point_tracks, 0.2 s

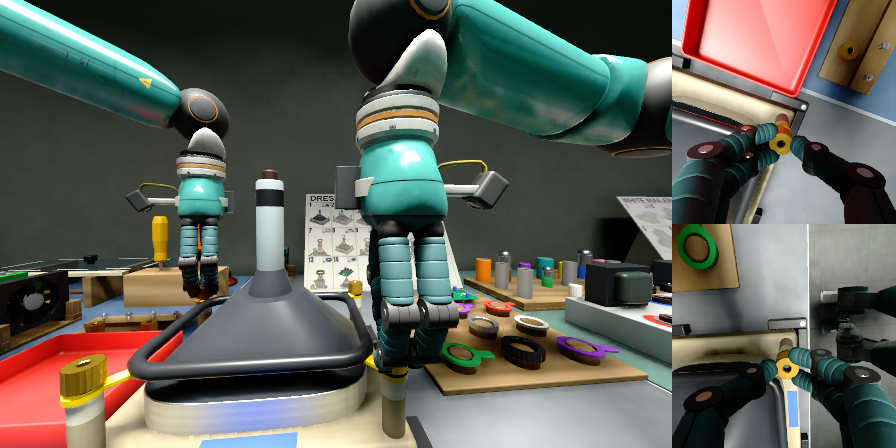R 45 90 178, 0 100 4, 8 4 -100, 9, tips 0 -14 145, 12 12 146, -12 14 147. L -190 85 327, 0 100 4, -38 -4 92, 9, tips 0 13 145, 12 -13 146, -12 -11 146. Base. Head -7 2. Camera 197, 0 -100 -4
0: (394.1, 184.1, 0.173)
1: (386.5, 327.6, 0.193)
2: (399.2, 348.0, 0.163)
3: (0.000, -0.014, 0.145)
4: (0.012, 0.012, 0.146)
5: (-0.012, 0.014, 0.147)
10: (202.3, 198.5, 0.322)
11: (205.8, 278.9, 0.340)
12: (202.7, 284.4, 0.314)
13: (0.000, 0.013, 0.145)
14: (0.012, -0.013, 0.146)
15: (-0.012, -0.011, 0.146)
base: (0.000, 0.000, 0.000)
head: (-0.121, 0.036)

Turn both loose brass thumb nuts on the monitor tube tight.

0: (395.4, 184.0, 0.172)
1: (395.7, 331.5, 0.186)
2: (392.0, 344.5, 0.168)
3: (0.000, 0.003, 0.137)
4: (0.012, 0.002, 0.142)
5: (-0.012, 0.000, 0.141)
10: (203.0, 198.5, 0.321)
11: (209.0, 279.7, 0.336)
12: (199.8, 283.9, 0.316)
13: (0.000, -0.002, 0.138)
14: (0.012, -0.001, 0.142)
15: (-0.012, 0.000, 0.142)
head: (-0.120, 0.037)
